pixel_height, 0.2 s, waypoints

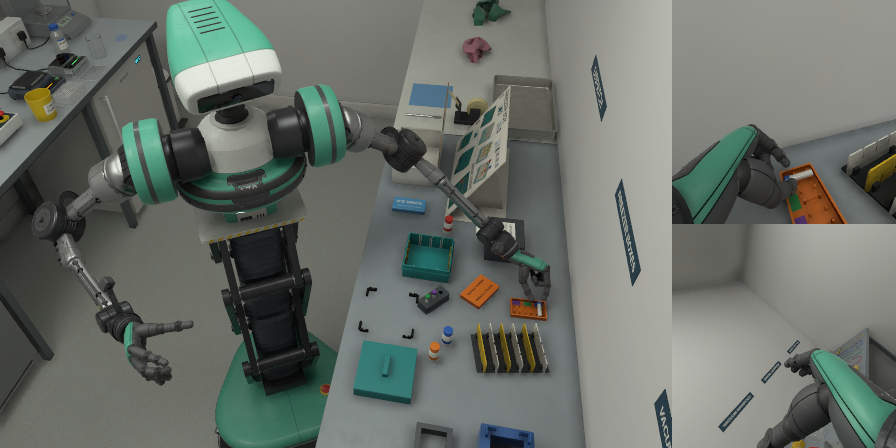R -348 937 627, 98 -14 -12, -16 -26 -95, 96, tips 15 -12 123, 21 106 124, 4 106 125, -13 107 122, -28 104 102. L 509 1286 992, 14 81 -57, -95 27 15, 8, tips 15 -30 125, 16 -62 126, 6 -44 68, -10 -41 61, -21 -40 55. Base. Camera 1329, -3 70 71, 100 4 0

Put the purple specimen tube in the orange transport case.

R174343392500500500500 L513286073536513485497t500498500i500500499m500501504r500501504l500500502 B500500500
